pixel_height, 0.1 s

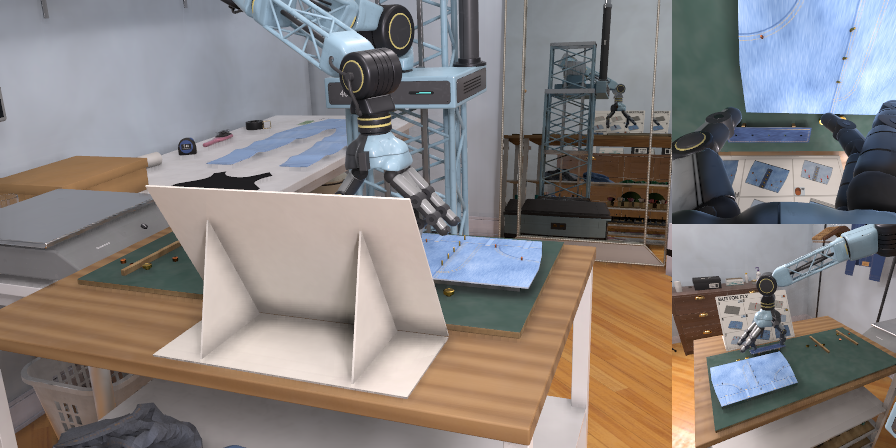R 58 410 1310, 3 100 -2, 90 -3 -43, 111, tips 0 -71 176, 30 123 158, 0 63 178, -30 124 157. Base. Camera 520, -2 29 96, 100 7 0

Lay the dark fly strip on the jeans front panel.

R378233101499475499483t500508499i500501499m500489500r500500500 B500500500
